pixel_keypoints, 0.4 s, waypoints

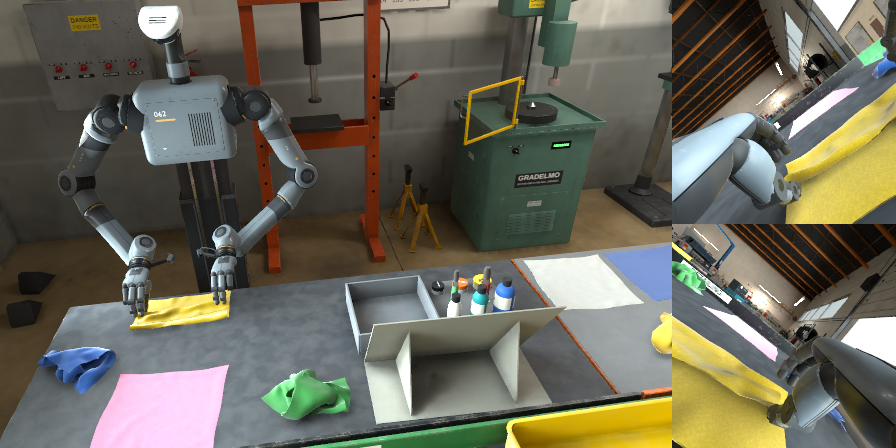R -580 259 1453, 9 99 -9, 8 -10 -99, 36, tips 17 20 124, 26 73 125, 6 73 124, -13 40 67. L -350 229 1487, 10 99 -9, -9 10 99, 38, tips 17 -19 124, 26 -73 124, 6 -73 124, -13 -40 67. Base. Camera 1782, -4 -87 -50

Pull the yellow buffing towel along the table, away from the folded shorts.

R306549516311607521304609512t499487501i500501499m500501501r500500500 L382533515387589517384590512t500500500i500500500m500500500r500500500
